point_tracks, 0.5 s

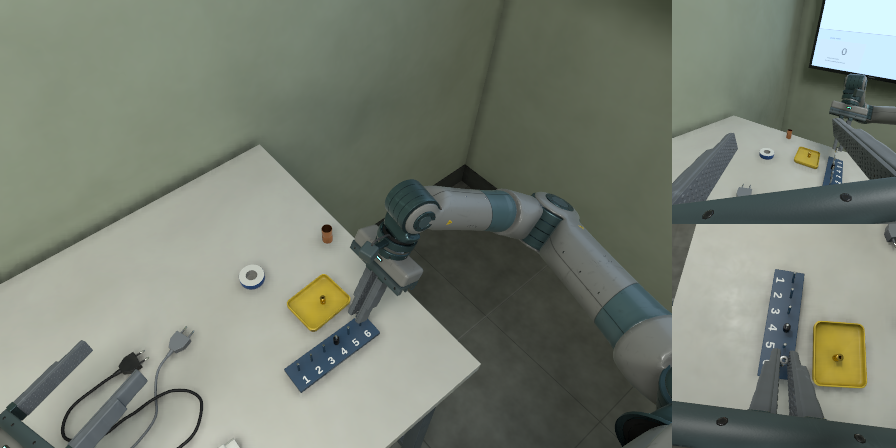R 44 168 1001, -31 76 57, -61 -62 49, 11. L -334 207 767, 52 -65 56, 81 18 -55, 128. Camera 973, -3 -60 -80
0: (380.6, 266.3, 0.933)
1: (363.2, 316.8, 0.994)
2: (352.9, 305.4, 1.009)
10: (37.9, 436.3, 0.700)
11: (137.0, 381.9, 0.726)
12: (78.9, 348.9, 0.808)

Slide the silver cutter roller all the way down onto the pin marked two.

0: (338.9, 292.4, 0.892)
1: (321.5, 341.2, 0.956)
2: (315.0, 333.2, 0.965)
10: (37.6, 436.5, 0.700)
11: (136.8, 382.1, 0.726)
12: (78.6, 349.1, 0.808)
